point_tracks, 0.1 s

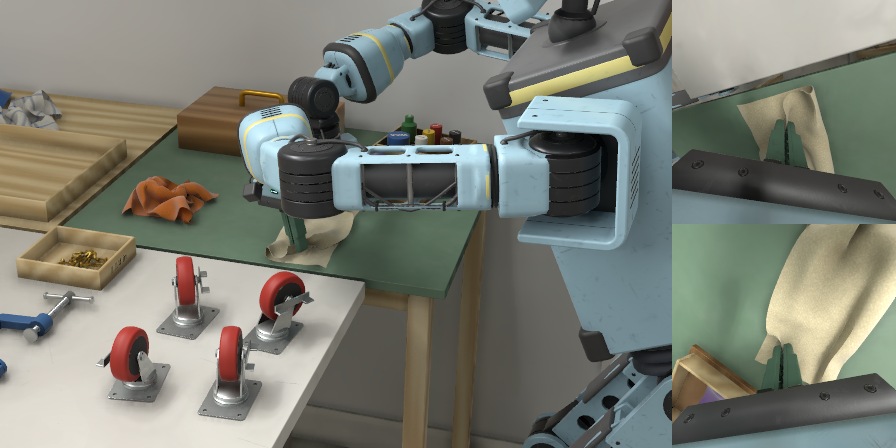R 4 -34 2043, 21 90 38, -93 31 -22, 2. L -63 33 1905, 20 90 38, -68 -15 72, 2. Base. Camera 1748, 1 -90 -44
0: (323.0, 143.1, 1.998)
1: (342.6, 202.4, 2.045)
2: (331.4, 206.1, 2.040)
10: (282.4, 177.7, 1.859)
11: (293.4, 241.5, 1.913)
12: (302.0, 243.6, 1.897)
base: (0.000, 0.000, 0.000)

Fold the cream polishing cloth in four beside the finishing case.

0: (331.8, 144.0, 1.995)
1: (343.1, 204.3, 2.047)
2: (332.7, 206.7, 2.042)
10: (291.5, 178.6, 1.855)
11: (294.5, 242.2, 1.912)
12: (302.4, 245.2, 1.898)
